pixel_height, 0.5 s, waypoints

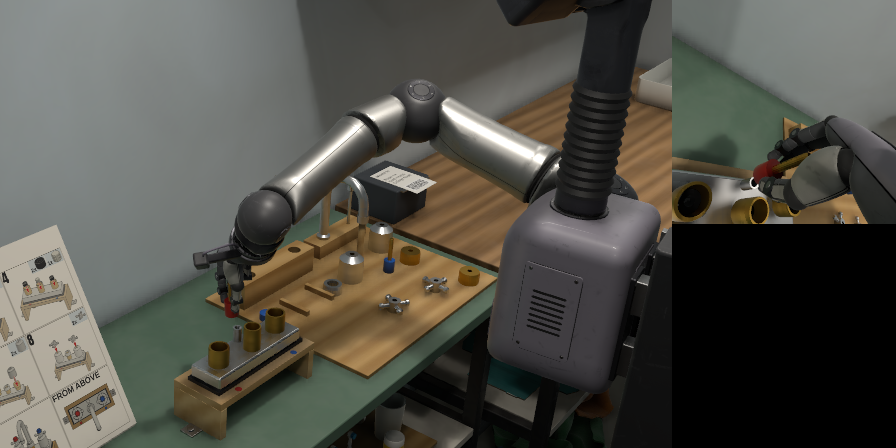R -95 768 1277, 1 100 0, -36 0 93, 15, tips 12 24 105, 20 51 106, 5 52 105, -8 36 48. Base. Camera 928, 3 45 89, 100 -7 0

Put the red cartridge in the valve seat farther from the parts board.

R219324152499494501485t501507499i499496499m500498499r500500500 B500500500
